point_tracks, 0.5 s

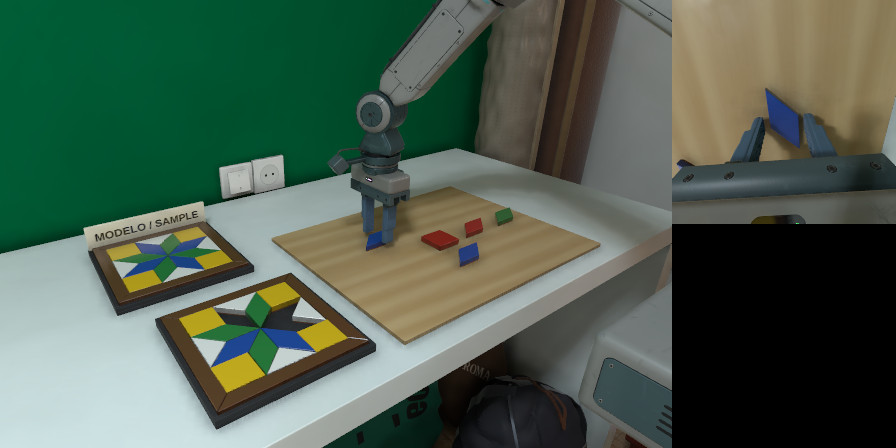R 78 12 887, 1 91 42, -58 -34 74, 45. Base. Camera 418, 0 -91 -42
0: (378.8, 168.4, 0.836)
1: (388.3, 235.9, 0.863)
2: (365.9, 223.7, 0.911)
base: (0.000, 0.000, 0.000)

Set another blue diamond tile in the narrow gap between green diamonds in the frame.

0: (378.8, 172.1, 0.839)
1: (386.5, 238.3, 0.869)
2: (367.3, 227.7, 0.911)
